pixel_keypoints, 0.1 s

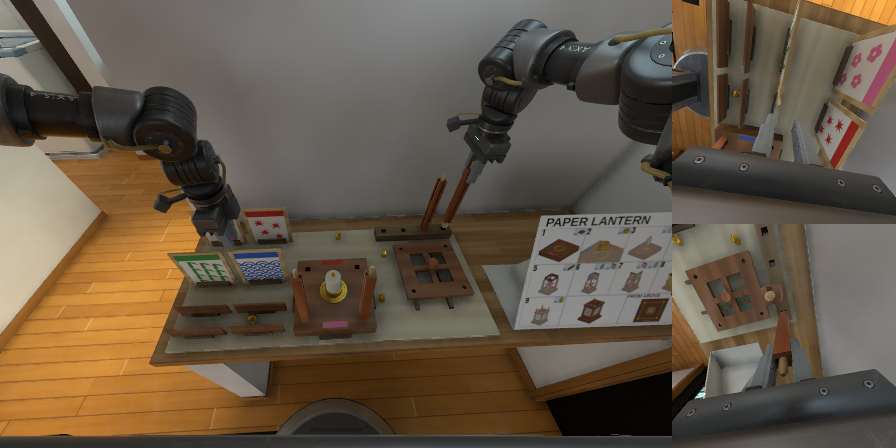R 350 -128 653, 1 67 74, -4 -74 67, 19. L -250 33 590, 1 67 74, -4 -74 67, 24. Base. Head 0 48. Camera 657, -1 -67 -74

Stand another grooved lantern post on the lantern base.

R652351443632423461629416442 L375463500 B500500500
